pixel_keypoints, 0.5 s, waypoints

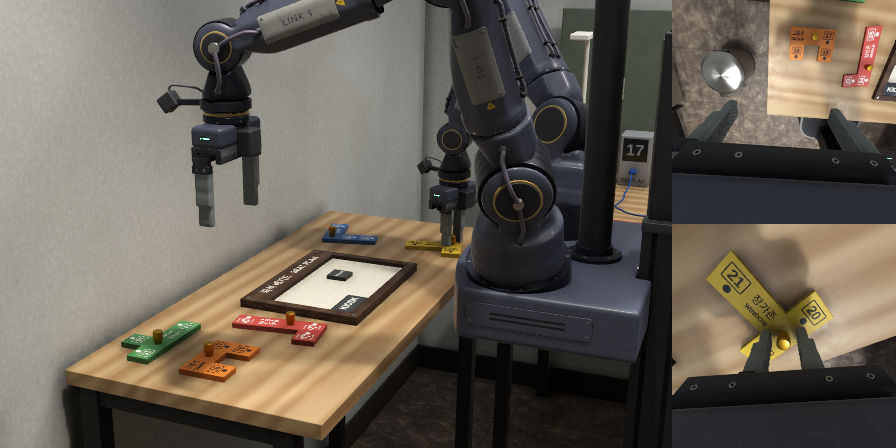R 250 31 2040, 0 96 28, 70 -20 69, 30. L -148 -24 1323, 0 96 28, 41 -26 87, 110. Base. Camera 1371, 0 -96 -28

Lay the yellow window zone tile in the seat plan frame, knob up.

R616440500611522505617519495 L390346500 B500500500
